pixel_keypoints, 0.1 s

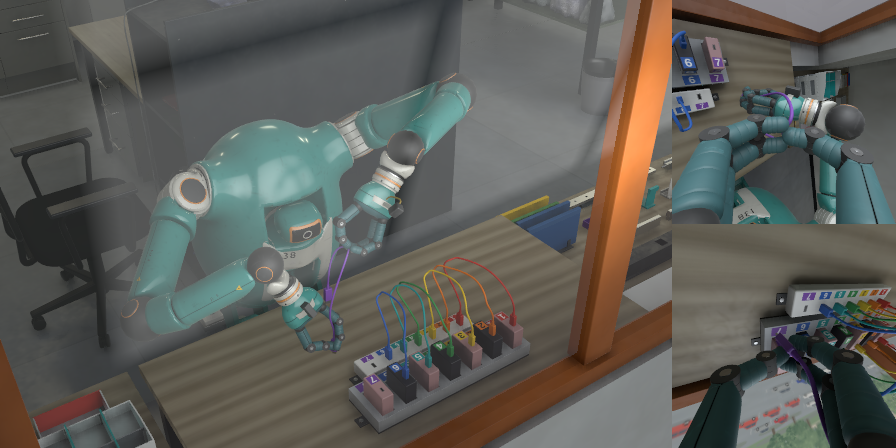R -5 250 1611, 56 72 40, 67 -68 30, 0, tips 0 -2 140, 12 13 145, -12 0 141. L 22 53 1553, -50 87 2, -73 -41 -54, 0, tips 0 7 129, 12 -4 130, -12 -4 130. Base. Camera 1233, -4 -83 -55

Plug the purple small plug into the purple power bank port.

R468631485498700481506690479t500524481i500471485m500485491 L550473488519551485526556486t500489492i500509494m500509494
